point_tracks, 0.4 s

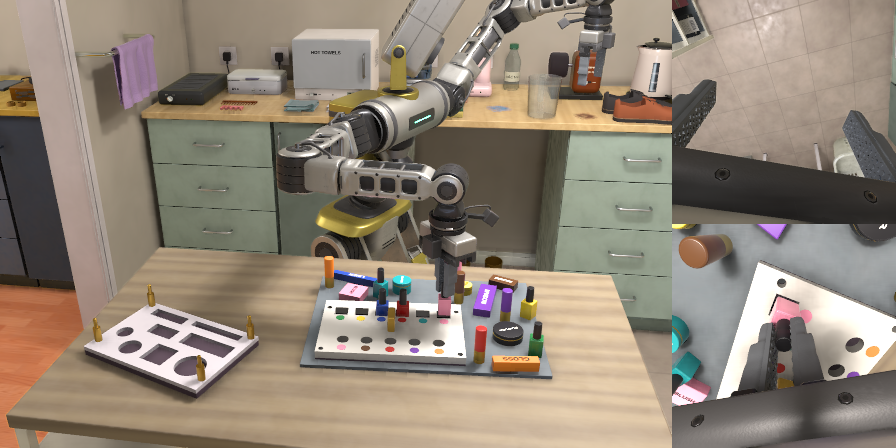R 206 119 1295, 3 91 42, 48 35 -80, 13. L 668 -388 1801, 2 91 42, 61 -34 71, 110. Base. Camera 738, -2 -91 -42
0: (446.7, 228.7, 1.245)
1: (439.0, 282.6, 1.308)
2: (449.6, 290.1, 1.282)
10: (595.6, 28.3, 1.751)
11: (597.9, 70.7, 1.848)
12: (580.7, 80.0, 1.755)
base: (0.000, 0.000, 0.000)

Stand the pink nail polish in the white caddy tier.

0: (445.6, 231.4, 1.248)
1: (438.5, 285.5, 1.310)
2: (447.9, 292.1, 1.287)
